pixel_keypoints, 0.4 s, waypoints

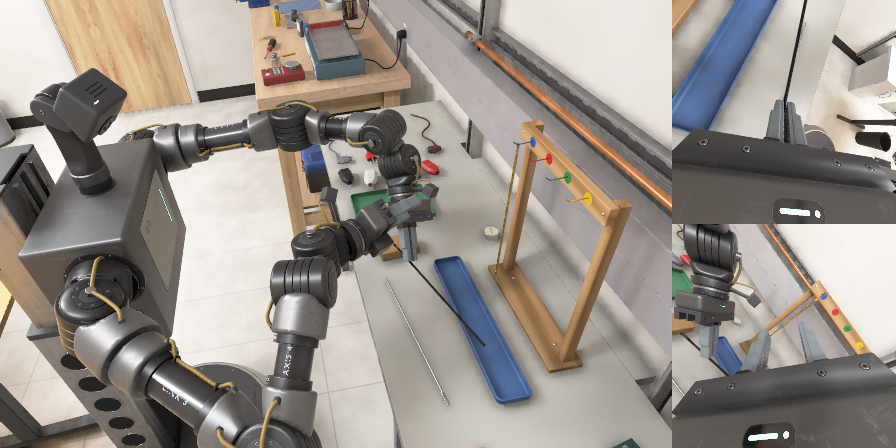R 130 -27 868, 78 -39 50, 29 -48 -83, 40. L 163 70 1051, 11 99 -5, -92 8 -37, 4. Camera 1656, -8 -77 -64

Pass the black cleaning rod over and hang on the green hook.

R497507525534485534541449548 L545437507549512474553514477
